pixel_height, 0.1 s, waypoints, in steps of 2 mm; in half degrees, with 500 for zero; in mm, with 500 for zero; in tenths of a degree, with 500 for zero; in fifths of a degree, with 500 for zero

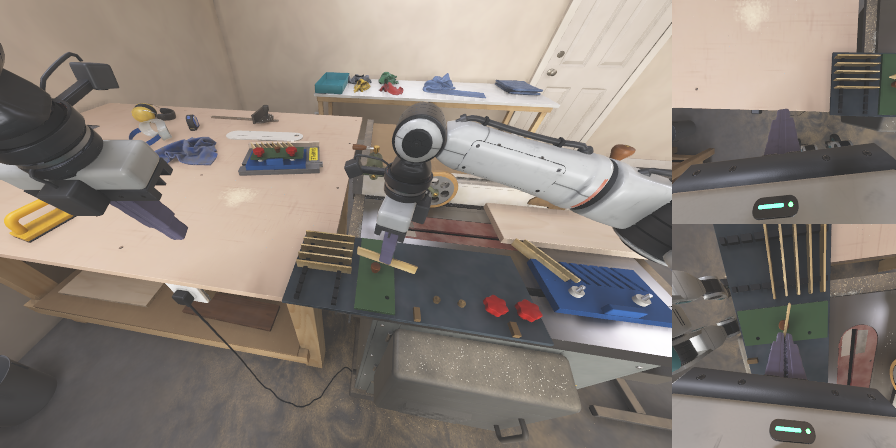R 107 376 294, -1 100 1, 41 0 91, 3. L -260 261 256, 0 95 31, 100 -1 0, 0. Base. Head 0 44. Camera 1374, 0 69 72, 100 0 0

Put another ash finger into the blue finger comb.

R426252499499518500498 L175229557500500501501 B500500500 E505499
